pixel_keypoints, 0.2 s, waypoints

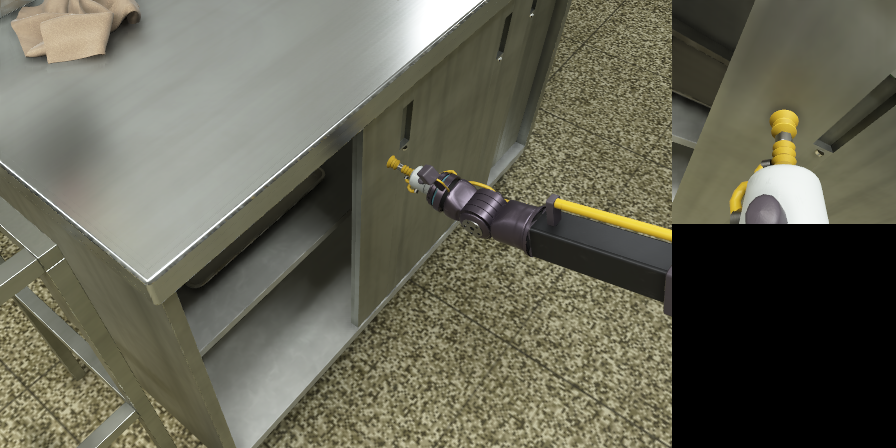R 99 -112 1142, -77 -49 41, 43 -87 -23, 40. Camera 1511, -1 -63 -78

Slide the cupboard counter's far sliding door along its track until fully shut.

R603447503545409500550393508
